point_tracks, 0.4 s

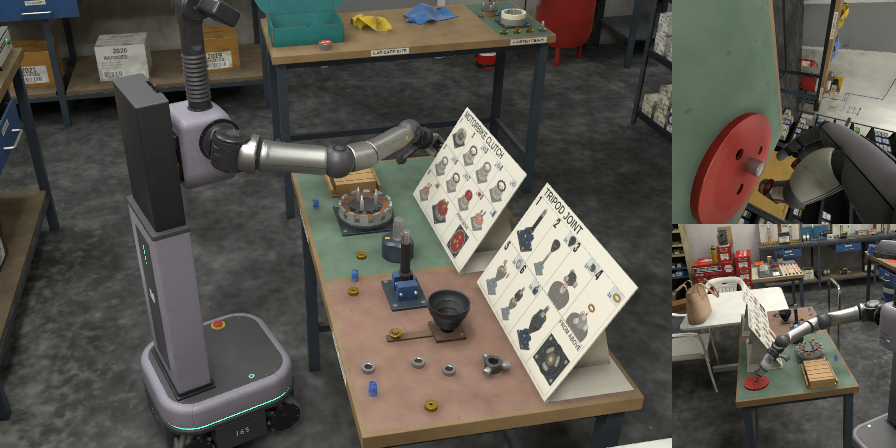R 339 -200 2391, 72 63 30, 10 -52 85, 16, tips 12 19 105, 13 60 106, 5 37 62, -8 34 56. Base. Camera 1123, -2 -86 -52
0: (418.4, 132.0, 2.355)
1: (445.3, 160.6, 2.375)
2: (445.0, 155.3, 2.406)
3: (0.012, 0.019, 0.105)
4: (0.013, 0.060, 0.106)
5: (0.005, 0.037, 0.062)
6: (-0.008, 0.034, 0.056)
base: (0.000, 0.000, 0.000)

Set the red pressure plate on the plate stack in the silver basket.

0: (421.5, 139.5, 2.367)
1: (448.3, 167.8, 2.387)
2: (448.0, 162.4, 2.418)
5: (0.005, 0.036, 0.063)
